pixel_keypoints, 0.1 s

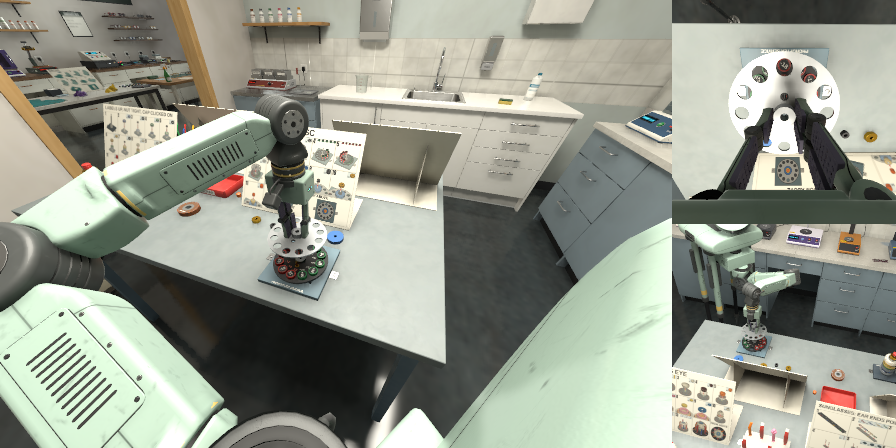R -93 11 535, -1 76 65, -94 -23 25, 26. Base. Head -34 40. Camera 492, 0 -76 -64

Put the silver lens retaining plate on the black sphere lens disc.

R454446513464511517457508505 B500500500
